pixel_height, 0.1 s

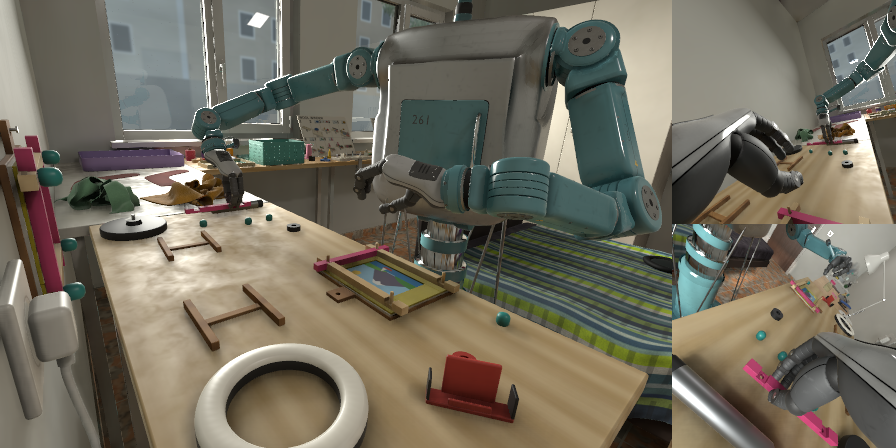R -272 233 908, 0 100 0, 66 0 -75, 10, tips 15 34 124, 23 60 125, 6 59 125. L 72 133 572, -42 63 65, 79 61 -8, 28, tips 15 -26 124, 24 -68 125, 6 -68 125. Base. Camera 275, 1 30 95, 100 -4 0

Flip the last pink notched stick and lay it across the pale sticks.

R231196056500500500490t501507498i499496499m500496498 L380190159526484507501t500500500i500500500m500500500 B500500500
